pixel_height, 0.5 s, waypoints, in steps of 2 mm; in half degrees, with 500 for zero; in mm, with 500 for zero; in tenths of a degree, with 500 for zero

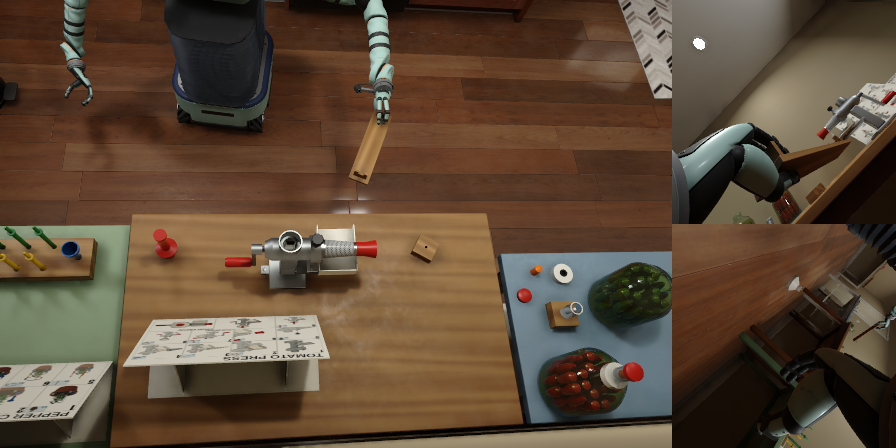R -783 1811 1225, -35 16 -92, 94 7 -34, 56, tips 13 5 105, 17 74 105, 4 74 105. L 301 1368 918, -1 37 -93, 2 93 37, 4, tips 13 -30 102, 17 -46 102, 1 -46 100. Base. Camera 2173, 11 92 38, 99 -12 0

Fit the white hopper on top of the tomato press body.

R075098181500500500501t500499500i500499500m499500500 L379122402500500500496t504467480i499511496m503512493 B642491531
